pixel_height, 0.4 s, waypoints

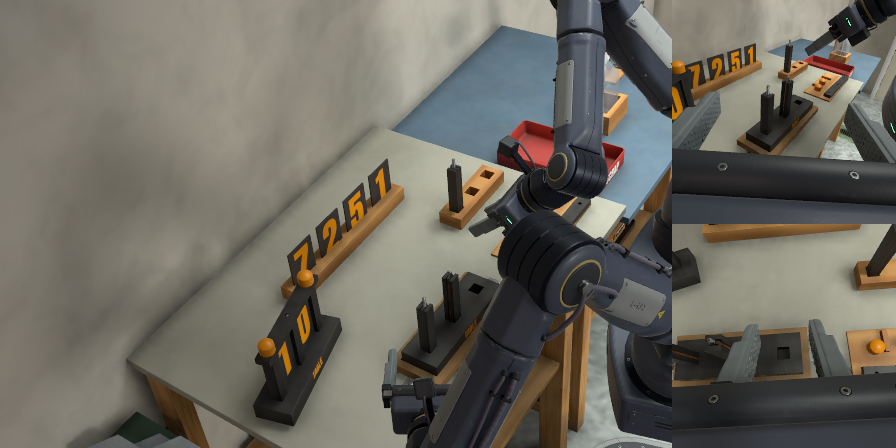R 112 1058 1193, -57 71 42, 59 0 81, 42. L 8 1019 869, 8 12 99, 100 0 -8, 110. Base. Camera 1259, -9 65 75, 99 13 0

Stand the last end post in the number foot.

R476177164500500499500 L435358240 B500500500
